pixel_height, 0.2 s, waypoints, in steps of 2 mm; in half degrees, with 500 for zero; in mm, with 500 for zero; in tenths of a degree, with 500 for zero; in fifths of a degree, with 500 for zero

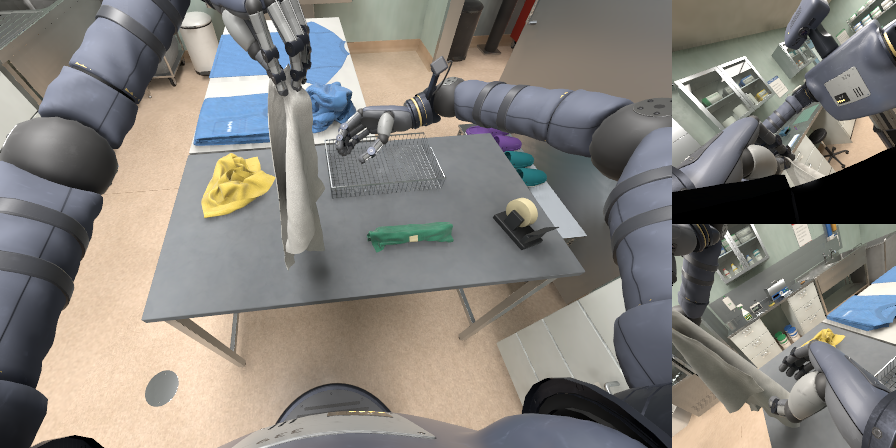R 34 380 455, -56 42 -71, -79 0 62, 40, tips 15 19 124, 21 74 125, 4 74 125, -13 75 121, -28 77 109. L -66 189 357, 41 83 -39, -60 56 57, 0, tips 11 -44 124, 22 -49 125, 3 -52 126, -13 -47 122, -27 -49 110. Base. Head -6 54. Camera 1531, 0 81 58, 100 0 0

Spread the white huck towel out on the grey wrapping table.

R352150575500500500501t500500500i500500500m500499499r500500500l501500500 L283082671500500500501t507470484i496517492m502511494r500499500l500500500 B500500500 E499500
